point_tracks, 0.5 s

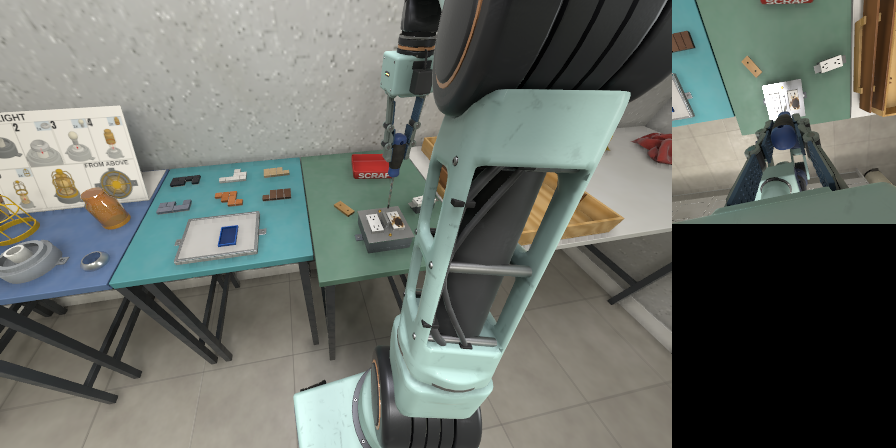R 138 -168 549, 0 72 69, 96 -18 19, 31. Base. Camera 549, 0 -70 -71
0: (406.9, 90.5, 0.466)
1: (385.7, 150.3, 0.544)
2: (406.3, 147.5, 0.554)
base: (0.000, 0.000, 0.000)

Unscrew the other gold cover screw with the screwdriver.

0: (411.1, 96.7, 0.452)
1: (392.1, 152.1, 0.547)
2: (407.3, 159.4, 0.523)
